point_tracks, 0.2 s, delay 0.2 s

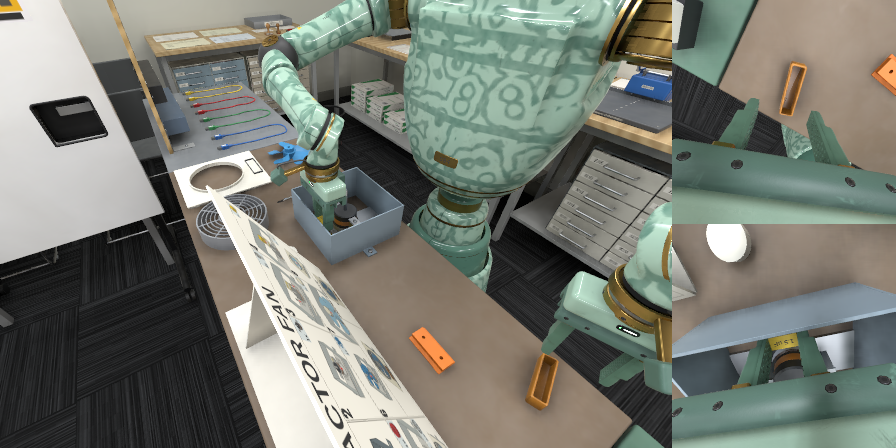R -27 -8 681, 0 75 67, -51 -57 64, 29. L 317 176 402, 1 74 67, -79 -41 46, 56. Base. Camera 491, -1 -74 -67
0: (320.8, 173.3, 0.601)
1: (328.2, 225.9, 0.665)
2: (317.5, 213.5, 0.697)
10: (636.7, 306.4, 0.321)
11: (545.3, 340.9, 0.419)
12: (612.5, 376.5, 0.384)
base: (0.000, 0.000, 0.000)

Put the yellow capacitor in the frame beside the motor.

0: (320.5, 177.1, 0.607)
1: (324.5, 225.0, 0.681)
2: (320.2, 219.9, 0.693)
10: (636.4, 306.6, 0.321)
11: (545.1, 341.1, 0.419)
12: (612.3, 376.7, 0.384)
